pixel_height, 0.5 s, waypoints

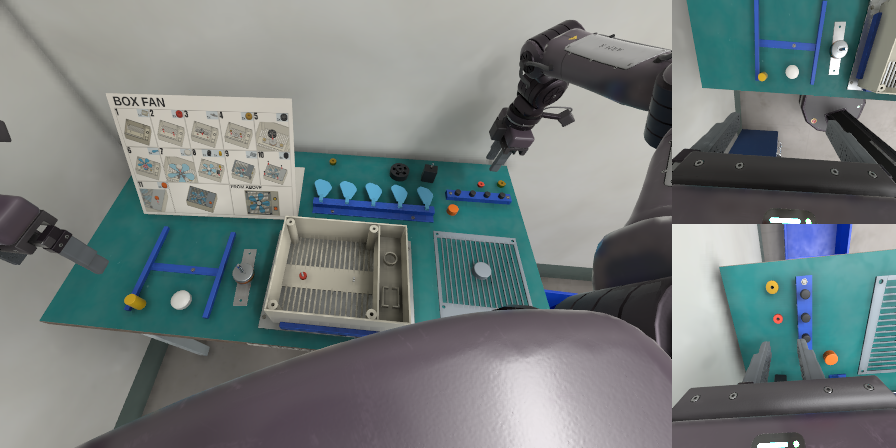R 411 543 537, 0 100 -1, -10 -1 -100, 33. L -381 354 166, 0 100 1, 99 0 -11, 110. Base. Camera 652, 0 85 53, 100 0 0

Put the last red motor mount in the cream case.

R486175039500500500500 L054258299500500500500 B500500500
